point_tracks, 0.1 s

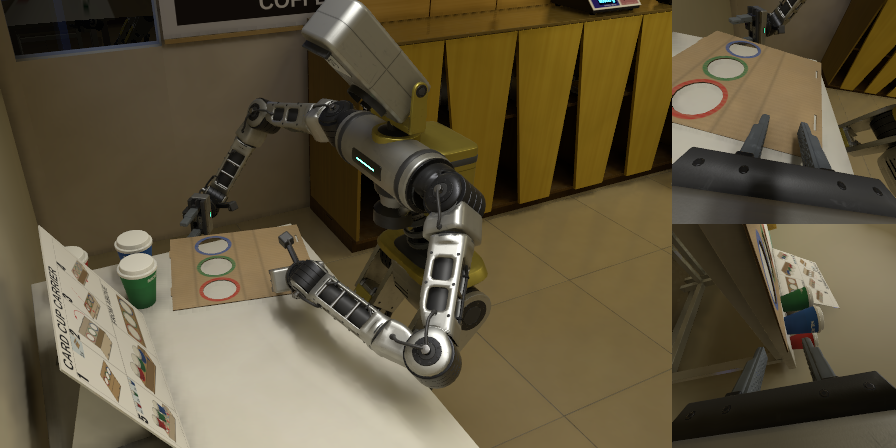R -393 23 1647, -20 49 -85, 1 -86 -50, 50. L -107 113 1406, -28 3 96, 95 -16 28, 40. Base. Camera 854, 0 -86 -50
0: (202.8, 210.1, 1.749)
1: (187.1, 242.9, 1.665)
2: (184.0, 220.2, 1.630)
10: (299.3, 276.0, 1.290)
11: (300.4, 270.8, 1.414)
12: (274.4, 275.7, 1.397)
base: (0.000, 0.000, 0.000)

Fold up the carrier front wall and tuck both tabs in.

0: (202.2, 210.8, 1.745)
1: (186.3, 243.8, 1.661)
2: (183.3, 221.1, 1.626)
10: (299.2, 277.0, 1.293)
11: (300.3, 271.8, 1.417)
12: (274.3, 276.7, 1.400)
